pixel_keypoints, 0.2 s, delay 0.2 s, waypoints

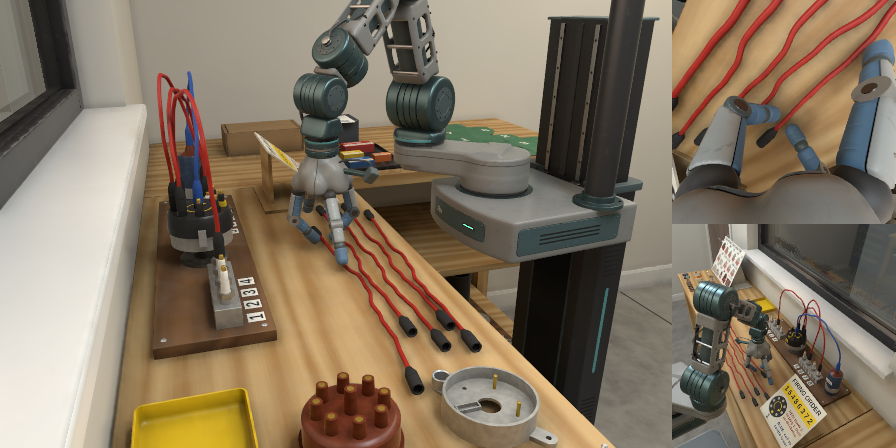R -23 22 1076, 1 91 41, -96 13 -26, 17, tips 0 -20 154, 118 0 144, 0 16 153, -118 0 143. Base. Camera 1283, -2 -93 -36

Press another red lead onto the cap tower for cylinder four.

R485423499497512500475516498t500499501i503500497m500501501r497500497 B500500499
